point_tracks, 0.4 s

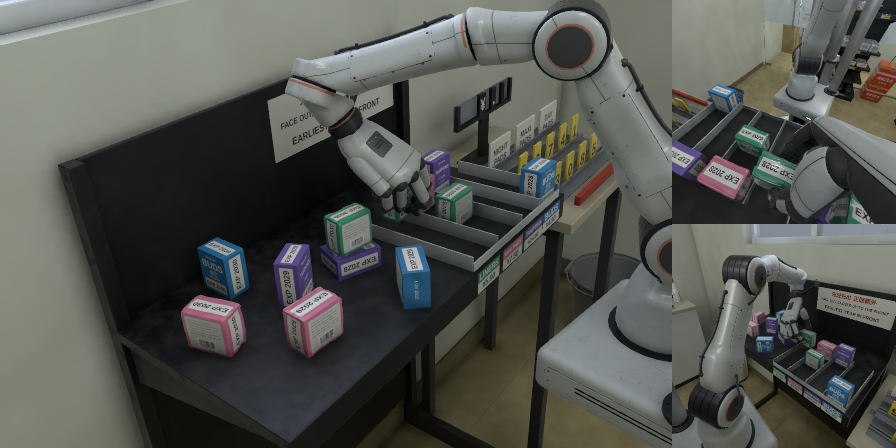R 124 -54 1252, 17 55 82, 79 42 -44, 37, tips 21 36 177, 33 94 178, 9 94 178, -14 57 92, -30 56 83. Base. Camera 651, -8 -87 -48
0: (393.4, 155.7, 1.154)
1: (387.1, 189.3, 1.265)
2: (411.4, 201.0, 1.240)
3: (0.021, 0.036, 0.177)
4: (0.033, 0.094, 0.178)
5: (0.009, 0.094, 0.178)
6: (-0.014, 0.057, 0.092)
7: (-0.030, 0.056, 0.083)
base: (0.000, 0.000, 0.000)

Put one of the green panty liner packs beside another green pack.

0: (400.6, 157.9, 1.144)
1: (395.3, 192.4, 1.253)
2: (418.6, 203.1, 1.229)
3: (0.021, 0.039, 0.176)
4: (0.033, 0.093, 0.178)
5: (0.009, 0.093, 0.178)
6: (-0.014, 0.057, 0.091)
7: (-0.030, 0.056, 0.082)
